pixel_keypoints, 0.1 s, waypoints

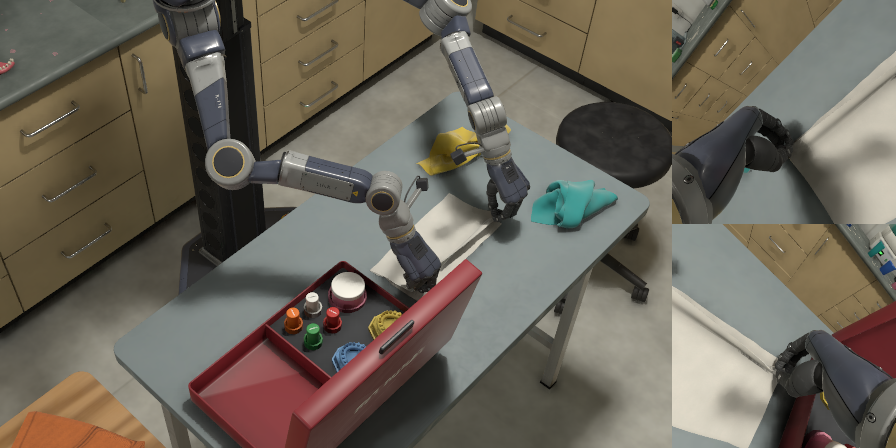R 166 118 1931, -12 59 80, 77 56 -31, 0, tips 16 45 121, 23 56 124, 6 55 123, -10 43 56, -22 42 51. L 355 -25 2062, -10 58 81, -63 -67 39, 0, tips 18 -46 121, 23 -55 123, 6 -47 124, -10 -43 56, -22 -42 51. Base. Camera 2353, 0 -67 -74

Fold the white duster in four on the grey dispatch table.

R597553500579592502586601502t500505498i500499500m500497499r500500500l501499500 L681448500660488501666497502t498495498i499501500m500504498r500500500l501501501 B500500500
